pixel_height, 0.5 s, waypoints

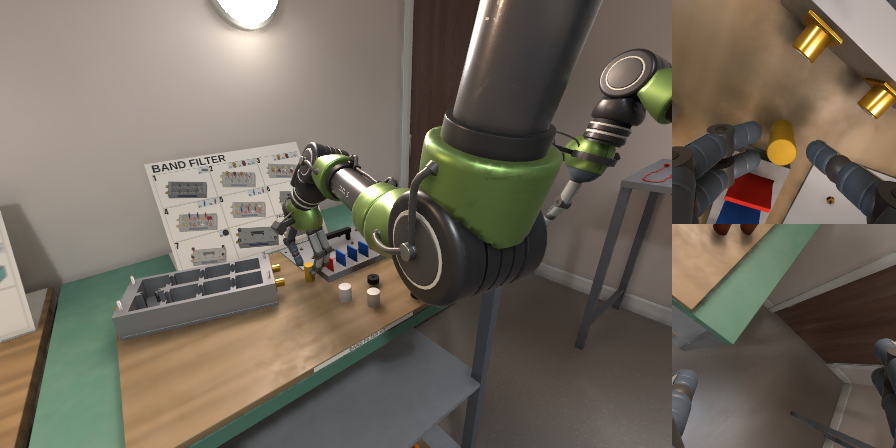R 419 218 650, -20 74 65, 20 -62 76, 126, tips 0 -75 146, 12 74 147, -12 74 147. L -83 348 624, 0 100 0, -78 0 63, 33, tips 0 25 145, 12 -25 146, -12 -25 146. Base. Camera 404, -2 38 92, 100 6 0

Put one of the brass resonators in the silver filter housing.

R540190185i500500500m500500500 L307262056500500500485t500492500i500508500m500508500 B500500500
